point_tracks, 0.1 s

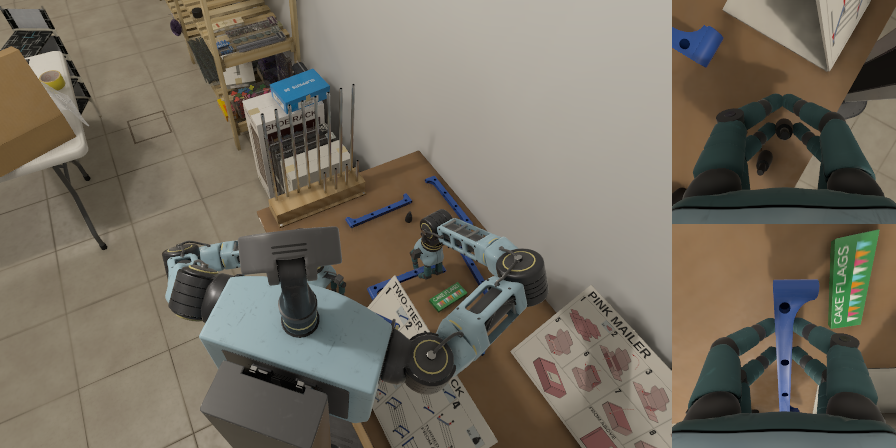R 262 133 1393, 0 59 81, 39 74 -54, 12, tips 19 -14 130, 19 14 131, -19 14 131, -19 -14 131. L -5 218 1339, 39 74 55, -59 66 -47, 0, tips 19 5 131, 19 -8 131, -19 -16 131, -19 17 131. Base. Camera 1273, -1 -59 -81
0: (429.7, 245.4, 1.296)
1: (420.6, 263.5, 1.401)
2: (425.8, 271.9, 1.384)
3: (0.019, -0.014, 0.130)
4: (0.019, 0.014, 0.131)
5: (-0.019, 0.014, 0.131)
6: (-0.019, -0.014, 0.131)
10: (316.2, 270.4, 1.274)
11: (331.3, 301.8, 1.335)
12: (335.5, 296.7, 1.344)
13: (0.019, 0.005, 0.131)
14: (0.019, -0.008, 0.131)
15: (-0.019, -0.016, 0.131)
16: (-0.019, 0.017, 0.131)
base: (0.000, 0.000, 0.000)

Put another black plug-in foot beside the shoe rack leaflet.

0: (429.6, 245.4, 1.296)
1: (421.5, 265.0, 1.398)
2: (424.8, 270.3, 1.387)
3: (0.019, 0.005, 0.122)
4: (0.019, -0.016, 0.113)
5: (-0.019, -0.016, 0.113)
6: (-0.019, 0.016, 0.114)
10: (312.2, 277.5, 1.245)
11: (325.7, 310.9, 1.303)
12: (330.7, 306.2, 1.311)
13: (0.019, 0.001, 0.129)
14: (0.019, -0.003, 0.128)
15: (-0.019, -0.012, 0.129)
16: (-0.019, 0.012, 0.129)
